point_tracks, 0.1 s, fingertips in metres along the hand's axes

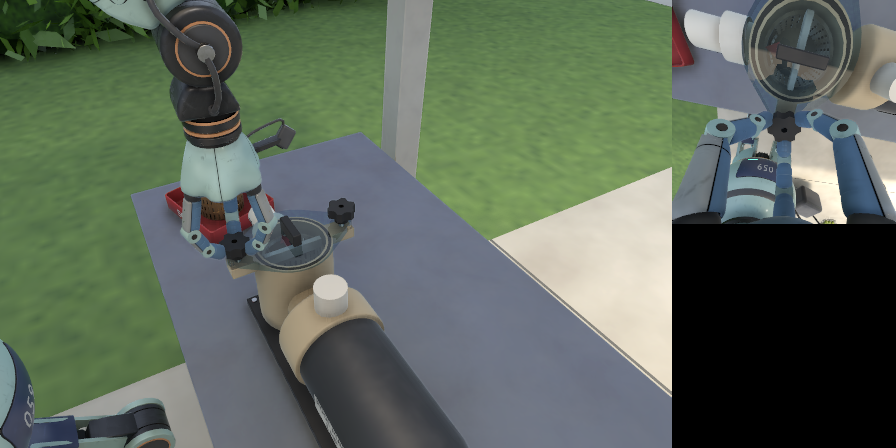R -128 21 616, 1 78 63, 18 62 -76, 27, tips 0 -22 146, 19 10 146, -18 11 146. Base. Camera 1248, -2 -78 -63
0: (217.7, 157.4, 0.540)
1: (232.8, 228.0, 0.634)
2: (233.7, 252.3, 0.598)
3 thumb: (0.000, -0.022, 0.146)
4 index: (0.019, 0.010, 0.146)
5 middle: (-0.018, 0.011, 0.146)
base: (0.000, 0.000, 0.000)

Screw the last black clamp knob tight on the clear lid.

0: (217.5, 156.7, 0.539)
1: (238.2, 227.8, 0.632)
2: (227.9, 251.1, 0.598)
3 thumb: (0.000, 0.013, 0.123)
4 index: (-0.022, -0.012, 0.110)
5 middle: (0.021, -0.012, 0.110)
